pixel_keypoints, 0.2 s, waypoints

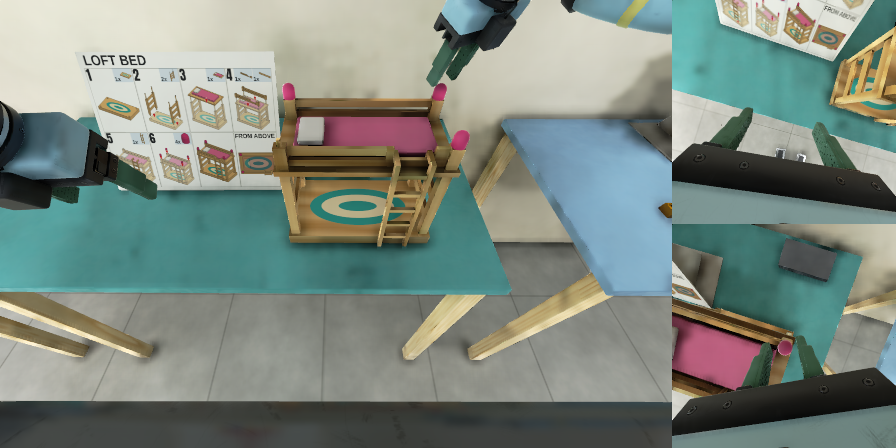R 185 -256 463, -15 33 93, 87 -40 29, 34. L -276 -40 328, -3 21 98, 100 -5 4, 84. Base. Head 0 53. Camera 505, 0 -60 -80

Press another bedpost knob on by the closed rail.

R656149486 L151373501 B500500500 E500500
